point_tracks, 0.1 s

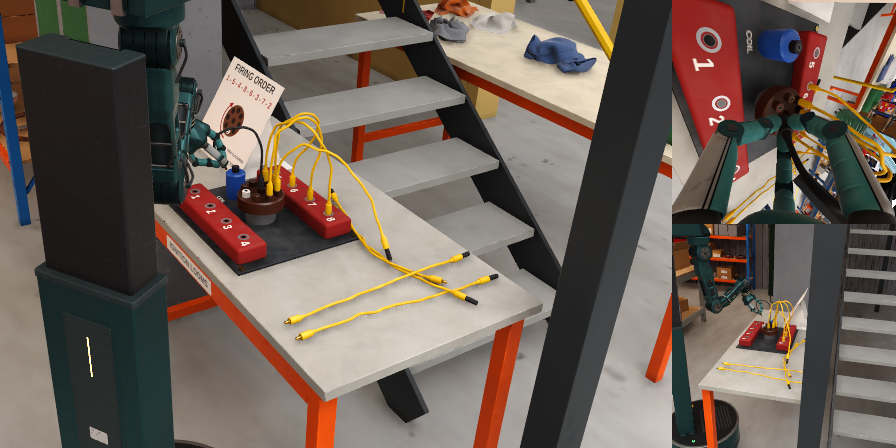R -296 -162 2092, 52 49 70, 82 -51 -26, 9, tips 0 -12 151, 12 7 151, -12 7 151. Base. Camera 1952, 6 -87 -50
0: (188.7, 133.1, 2.008)
1: (214.6, 162.7, 2.096)
2: (223.7, 156.6, 2.088)
3: (0.000, -0.012, 0.151)
4: (0.012, 0.007, 0.151)
5: (-0.012, 0.007, 0.151)
base: (0.000, 0.000, 0.000)

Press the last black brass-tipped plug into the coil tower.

0: (196.0, 125.1, 2.053)
1: (217.7, 158.8, 2.135)
2: (229.7, 152.6, 2.124)
3: (0.000, 0.011, 0.136)
4: (-0.019, -0.010, 0.126)
5: (0.017, -0.008, 0.130)
